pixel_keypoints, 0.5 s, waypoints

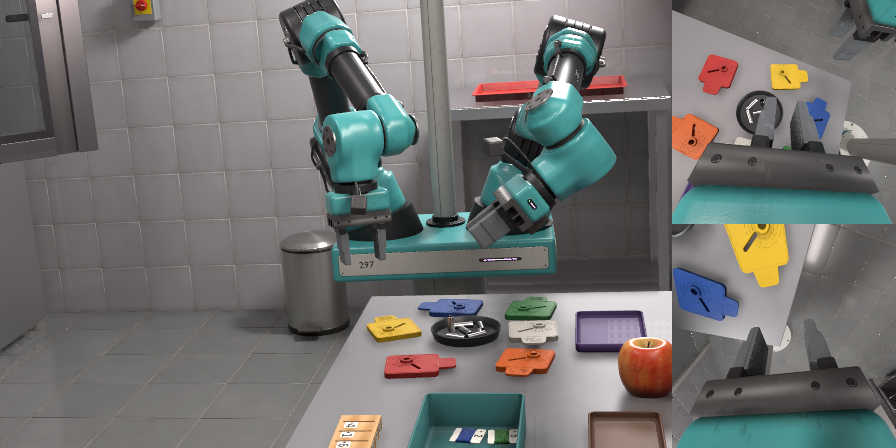R 43 48 1814, 10 98 15, -98 13 -18, 46. L 219 13 1698, -78 61 14, -1 -23 97, 21. Camera 572, -8 -97 -23

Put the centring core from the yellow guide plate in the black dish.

R503414511530518511491526512 L706439500641507501644517499
